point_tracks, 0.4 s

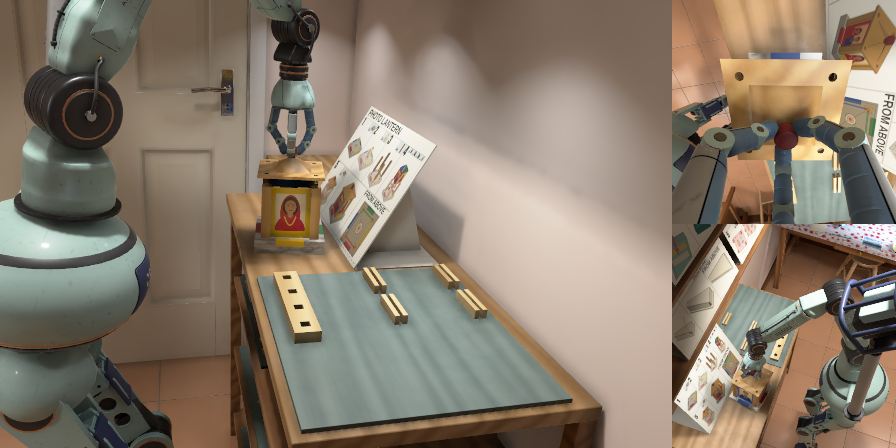R -96 -160 1309, -6 93 35, 90 20 -38, 17, tips 0 -15 145, 16 9 146, -14 7 145. Base. Camera 533, 6 -93 -35
0: (292.1, 91.8, 1.267)
1: (282.6, 147.0, 1.316)
2: (297.7, 149.7, 1.302)
3: (0.000, -0.015, 0.145)
4: (0.016, 0.009, 0.146)
5: (-0.014, 0.007, 0.145)
base: (0.000, 0.000, 0.000)

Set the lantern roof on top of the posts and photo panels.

0: (292.4, 96.9, 1.272)
1: (285.9, 152.2, 1.319)
2: (295.0, 153.8, 1.310)
3: (-0.001, 0.003, 0.135)
4: (-0.009, -0.005, 0.129)
5: (0.009, -0.006, 0.130)
